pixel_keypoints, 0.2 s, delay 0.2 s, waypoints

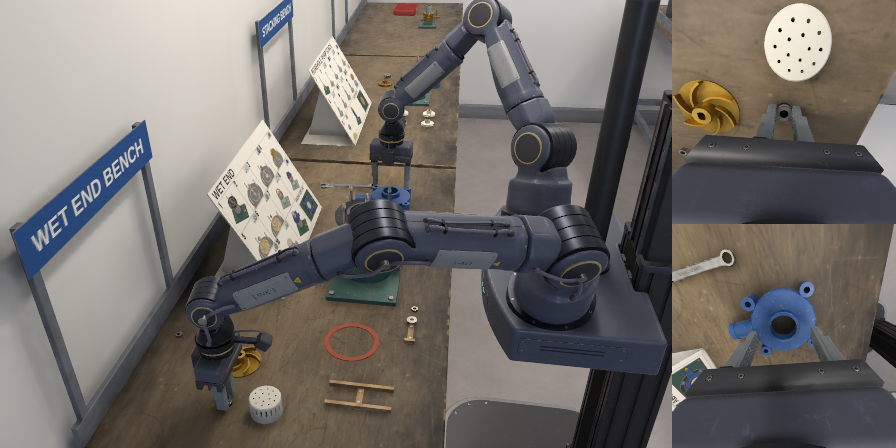R 153 -116 1735, 3 86 52, 96 12 -26, 76. L -206 322 1159, 3 85 52, -19 52 -83, 22. Base. Camera 888, -3 -85 -52

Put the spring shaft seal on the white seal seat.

R554377500537434500570439500 L390622490394708492401687489 B500500500
